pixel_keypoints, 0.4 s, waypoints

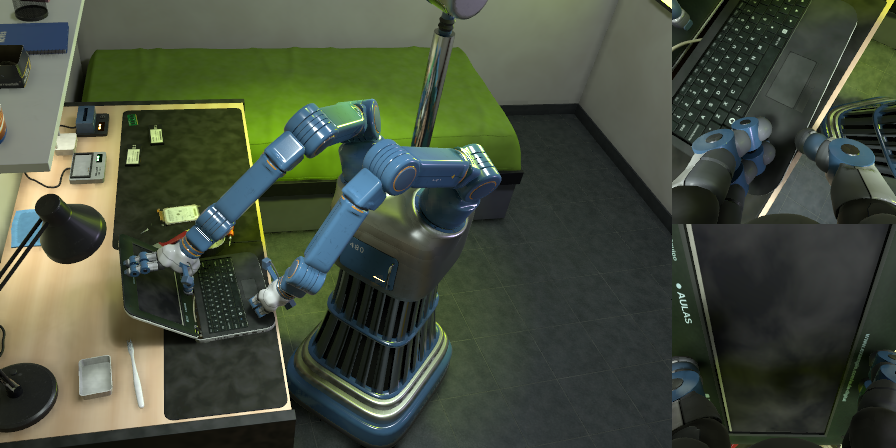R -432 137 1624, -69 64 32, -66 -39 -64, 115, tips 0 -86 105, 15 83 109, -16 84 109. L -173 193 1675, -49 35 80, 68 -42 60, 19, tips 0 22 116, 15 -20 117, -12 -20 117. Camera 1324, 9 -74 -67

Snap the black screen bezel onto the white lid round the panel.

R353537501346596501300569501t500510507i500493505m501493505 L450598505438610507424624505t500500500i500500500m481486503
